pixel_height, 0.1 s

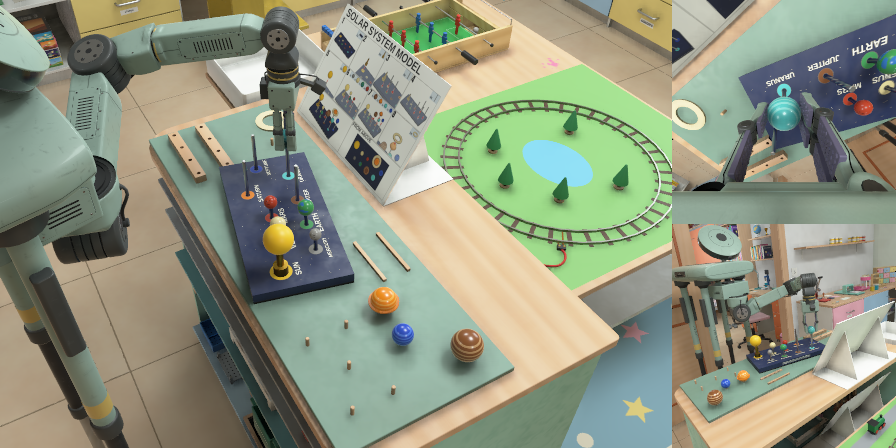R -108 882 1202, 0 100 0, -7 0 -100, 38. Base. Camera 1029, 0 69 73, 100 0 0

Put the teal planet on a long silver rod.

R286135147500500500513 B500500500
